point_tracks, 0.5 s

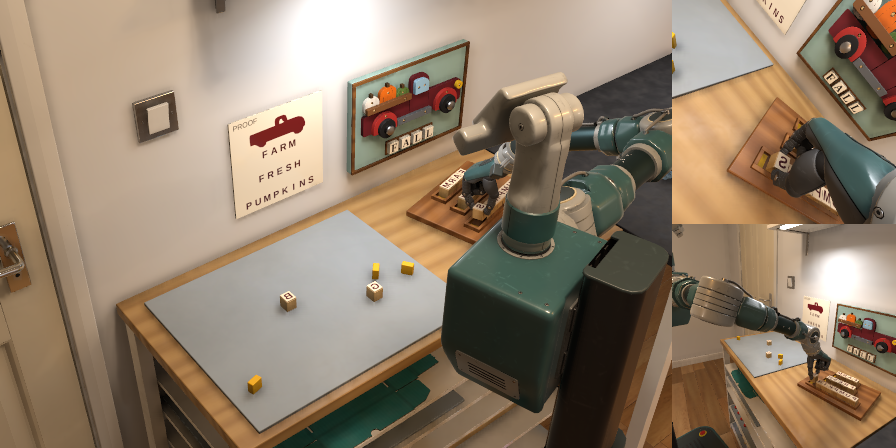R 327 -38 1979, 8 81 58, -79 -30 53, 12, tips 15 28 124, 16 64 125, 6 45 62, -10 43 56, -22 41 51. Base. Camera 1220, 0 -80 -60
0: (479.3, 161.1, 1.910)
1: (484.7, 208.1, 1.970)
2: (472.5, 204.1, 1.987)
3: (0.015, 0.028, 0.124)
4: (0.016, 0.064, 0.125)
5: (0.006, 0.045, 0.062)
6: (-0.010, 0.043, 0.056)
7: (-0.022, 0.041, 0.051)
base: (0.000, 0.000, 0.000)

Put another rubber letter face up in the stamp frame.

0: (479.3, 162.6, 1.911)
1: (482.5, 208.8, 1.975)
2: (474.7, 206.3, 1.986)
3: (0.018, 0.043, 0.120)
4: (0.018, 0.049, 0.121)
5: (0.006, 0.046, 0.062)
6: (-0.010, 0.043, 0.055)
7: (-0.021, 0.041, 0.052)
